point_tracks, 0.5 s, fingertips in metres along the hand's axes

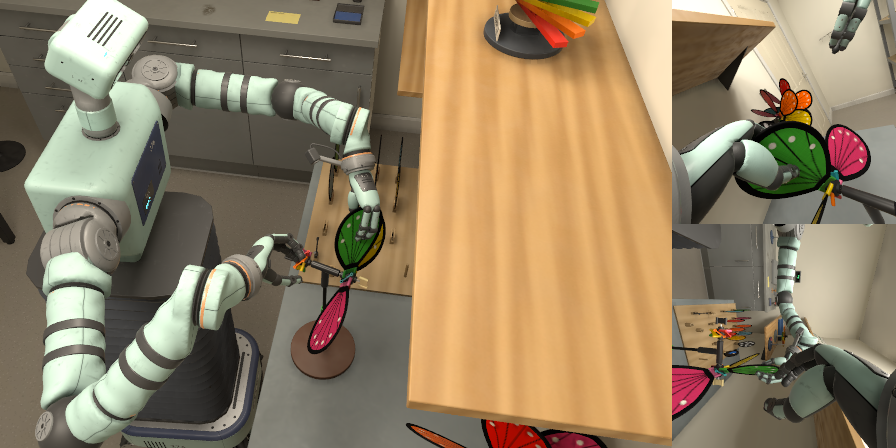R -64 70 883, 69 32 65, -3 -89 46, 26, tips 13 20 104, 20 59 106, 5 58 105. L 43 17 1040, -13 87 48, -52 -47 71, 1, tips 14 -32 104, 20 -46 105, 6 -45 106. Base. Camera 1994, 3 -66 -75
0: (234.9, 244.5, 0.805)
1: (295.3, 279.6, 0.872)
2: (295.4, 253.4, 0.894)
3 thumb: (0.013, 0.020, 0.104)
4 index: (0.020, 0.059, 0.106)
5 middle: (0.005, 0.058, 0.105)
10: (368.1, 174.3, 0.982)
11: (354.9, 229.3, 1.048)
12: (361.1, 234.8, 1.032)
13 thumb: (0.014, -0.032, 0.104)
14 index: (0.020, -0.046, 0.105)
15 middle: (0.006, -0.045, 0.106)
base: (0.000, 0.000, 0.000)

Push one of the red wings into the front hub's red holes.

0: (234.9, 244.6, 0.805)
1: (295.3, 279.7, 0.872)
2: (295.4, 253.5, 0.893)
4 index: (0.020, 0.058, 0.105)
10: (367.9, 174.6, 0.983)
11: (351.1, 226.4, 1.057)
12: (364.8, 238.5, 1.023)
13 thumb: (0.012, -0.019, 0.104)
14 index: (0.019, -0.059, 0.105)
15 middle: (0.006, -0.059, 0.105)
